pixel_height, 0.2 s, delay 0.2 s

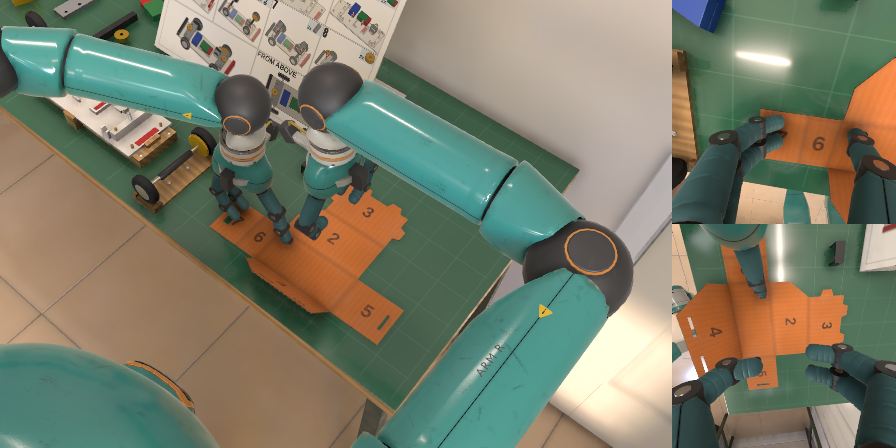R 33 756 518, 6 100 7, 60 -9 79, 40, tips 0 -29 129, 12 28 131, -12 28 131. L -100 851 580, -6 100 2, 84 6 -54, 68, tips 0 77 144, 12 -8 146, -12 -8 146. Base. Camera 869, 4 84 55, 100 -5 0

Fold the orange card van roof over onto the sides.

R360182083483500509501t500500500i500501500m500501500 L242212011501500503498t500498501i500500501m500500501
